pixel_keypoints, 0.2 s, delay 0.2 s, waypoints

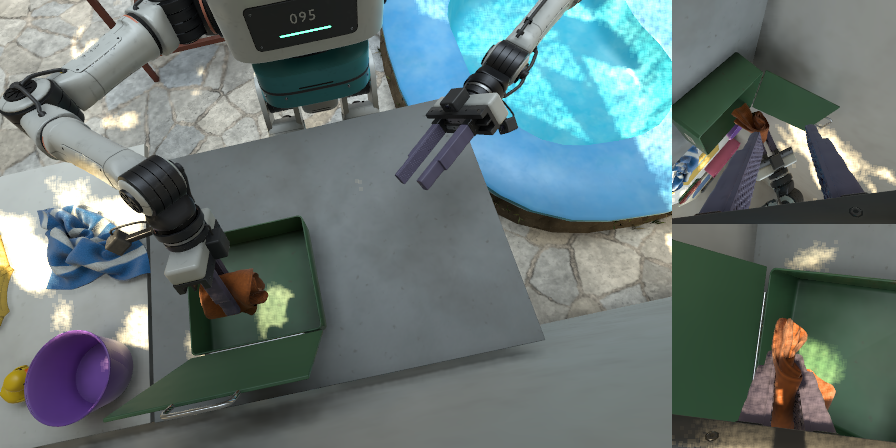R -184 138 607, 18 72 67, -15 -65 75, 16. L 133 -79 581, -63 78 -7, 43 27 -86, 50. Base. Camera 748, -8 -31 -95

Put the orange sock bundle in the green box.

R381564606406624616405604601 L619350500591434500565425500 B500500500
